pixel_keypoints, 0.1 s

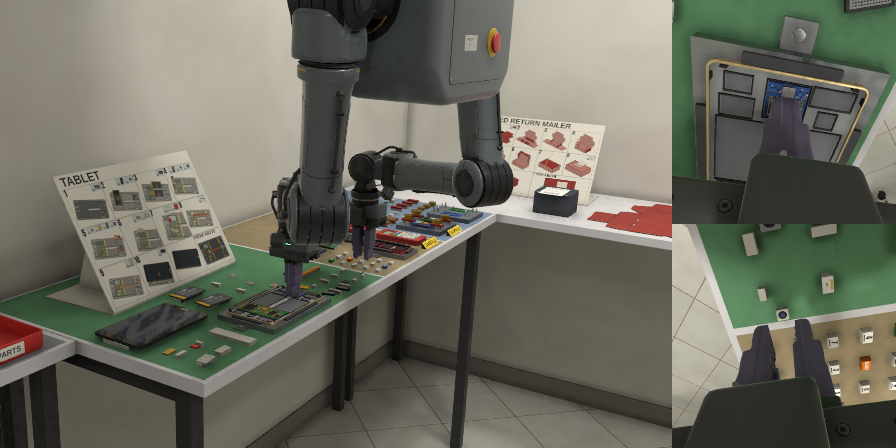R 65 68 1816, -3 97 25, -87 -15 48, 18. L -91 140 1624, -4 96 26, 86 16 -48, 0. Base. Camera 583, 3 -97 -26

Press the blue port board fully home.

R528468500 L459529499463611498452607500 B500500500
